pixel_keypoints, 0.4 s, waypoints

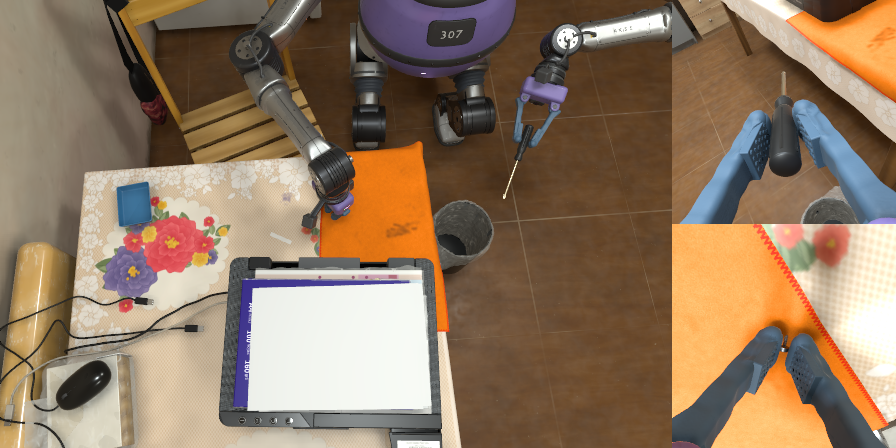R -5 -31 1188, 2 33 94, -64 -72 26, 6. L 403 -181 1128, -33 94 8, -93 -33 13, 15. Camera 1142, -2 -32 -95

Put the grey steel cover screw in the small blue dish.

R455439505463480503453465504 L707291500683370499692374501
